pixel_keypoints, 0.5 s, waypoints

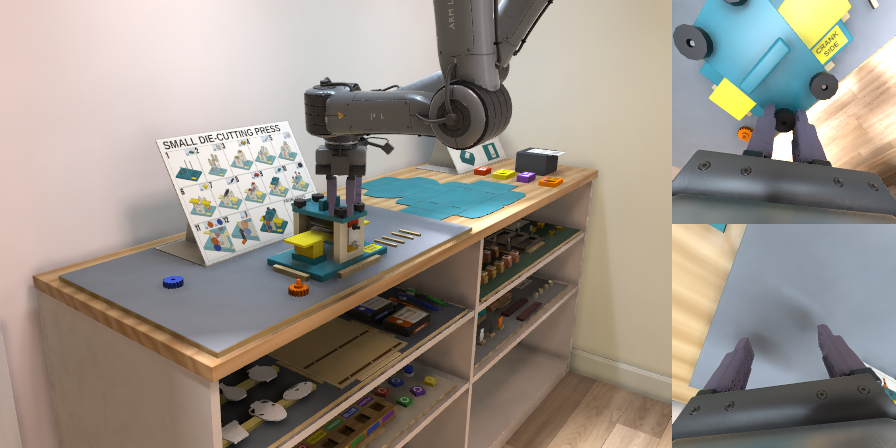R 49 -73 1628, 0 97 25, 3 25 -97, 79. L 10 -30 1204, 0 96 30, 100 3 -8, 24. Base. Camera 1307, 0 -96 -30

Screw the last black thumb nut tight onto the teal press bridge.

R518391500 L504388501519479500490477501 B500500500
